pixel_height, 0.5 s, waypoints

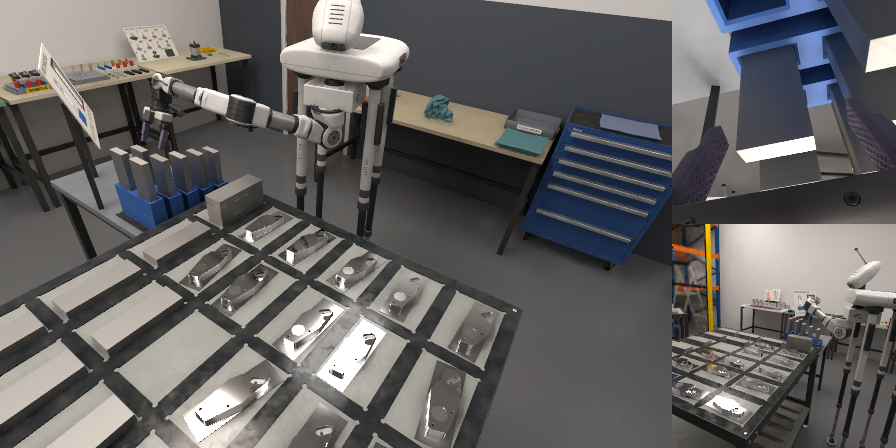R -665 613 1340, -24 90 -36, 83 0 -56, 96. Base. Camera 820, 4 58 81, 100 -6 0

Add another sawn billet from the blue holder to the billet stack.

R153156138471500520500 B500500500
